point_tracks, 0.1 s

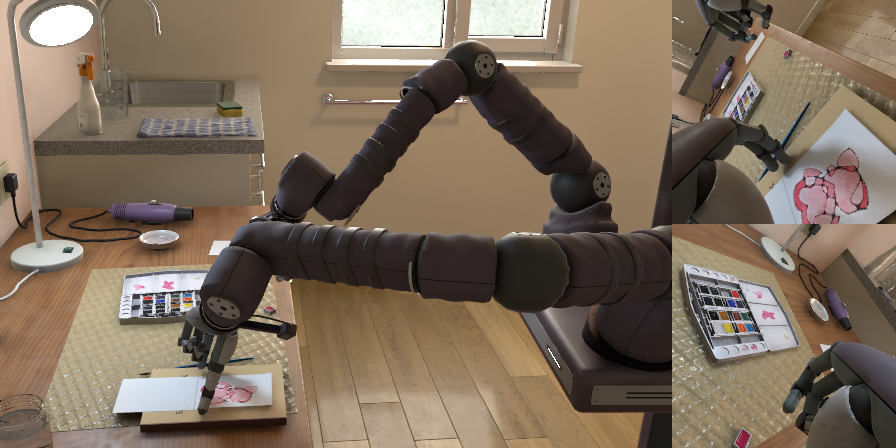R -125 102 1384, 7 90 43, -72 -25 64, 20, tips 15 14 122, 15 64 123, 6 35 80, -9 32 70, -22 32 63. L -199 244 1120, -32 90 31, 12 36 -93, 100, tips 15 15 140, 24 -100 140, 6 -100 140, -9 -32 68, -22 -32 61. Camera 653, 2 -94 -35
0: (262.1, 219.8, 1.332)
1: (276.0, 280.2, 1.371)
2: (262.0, 273.9, 1.397)
3: (0.015, 0.014, 0.122)
4: (0.015, 0.064, 0.123)
5: (0.006, 0.035, 0.080)
6: (-0.009, 0.032, 0.070)
7: (-0.022, 0.032, 0.063)
10: (226.1, 314.8, 1.083)
11: (202.8, 405.1, 1.064)
12: (206.6, 361.0, 1.175)
13: (0.015, 0.015, 0.140)
14: (0.024, -0.100, 0.140)
15: (0.006, -0.100, 0.140)
16: (-0.009, -0.032, 0.068)
17: (-0.022, -0.032, 0.061)

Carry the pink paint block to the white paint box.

0: (262.1, 219.7, 1.332)
1: (275.7, 280.0, 1.372)
2: (262.4, 274.0, 1.396)
3: (0.015, 0.015, 0.122)
4: (0.016, 0.060, 0.122)
5: (0.006, 0.035, 0.078)
6: (-0.009, 0.033, 0.068)
7: (-0.022, 0.032, 0.061)
10: (225.6, 307.2, 1.079)
11: (202.2, 397.8, 1.060)
12: (206.1, 354.1, 1.172)
13: (0.015, 0.016, 0.140)
15: (0.006, -0.101, 0.140)
16: (-0.009, -0.032, 0.069)
17: (-0.022, -0.032, 0.062)
